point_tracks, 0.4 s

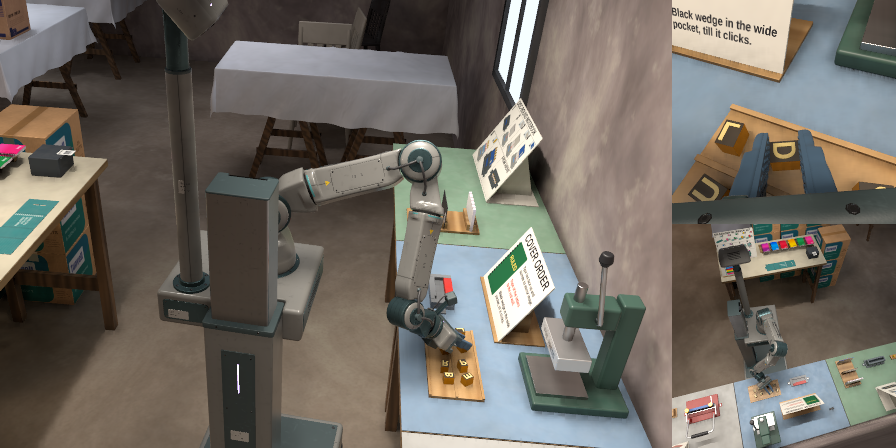R 321 297 1661, 71 40 58, 38 47 -79, 23. Base. Camera 1107, 6 -86 -50
0: (432.3, 325.7, 1.591)
1: (457.6, 335.2, 1.678)
2: (466.6, 345.7, 1.644)
base: (0.000, 0.000, 0.000)

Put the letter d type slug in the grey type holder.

0: (433.1, 319.3, 1.584)
1: (459.8, 330.7, 1.666)
2: (466.5, 338.4, 1.640)
